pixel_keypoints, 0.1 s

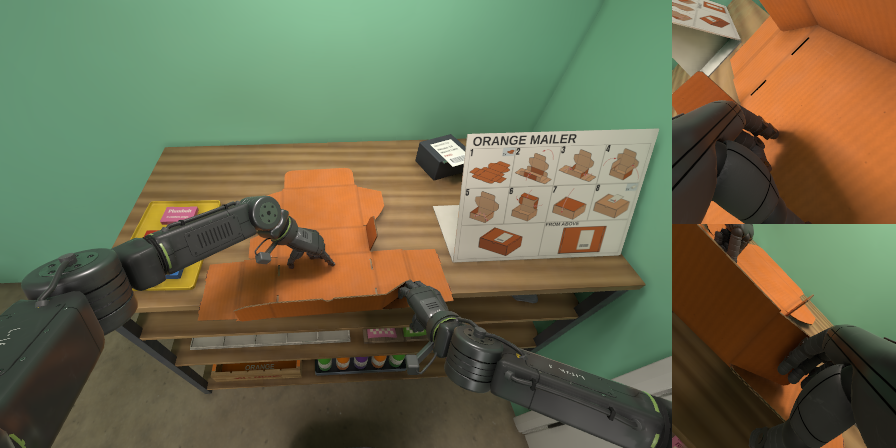R 151 180 636, -7 41 91, -23 -90 38, 51, tips 13 8 104, 17 72 106, 3 72 106, -10 73 102, -23 73 91. L -59 98 735, -2 65 76, -100 5 -7, 59, tips 12 8 103, 13 -91 103, 5 -37 62, -9 -33 56, -17 -32 50. Base. Head -3 49. Camera 632, 0 -65 -76

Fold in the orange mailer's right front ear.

R573592509560629513554599497t501526496i500488499m500495499r500498500l500499500 L473518509460564508490562507t505498501i502495498m500500500r500500500l500500500 B500500500
